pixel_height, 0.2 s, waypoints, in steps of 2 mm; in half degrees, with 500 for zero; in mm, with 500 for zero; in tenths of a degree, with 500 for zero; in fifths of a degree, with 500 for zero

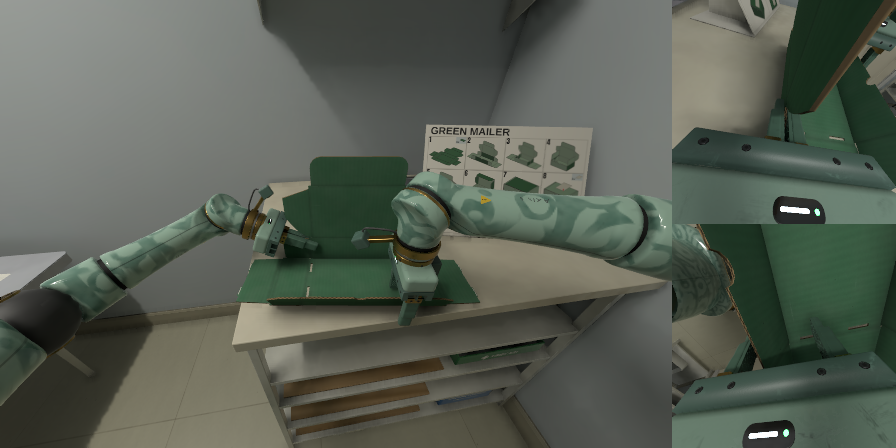R 122 359 274, -1 100 2, 0 -2 100, 70. L -55 333 411, 93 37 -1, -2 1 -100, 2. Base. Head 6 34. Camera 1212, 0 56 83, 100 0 0

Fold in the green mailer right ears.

R427294432511497505500 L312244438500500501498 B500500500
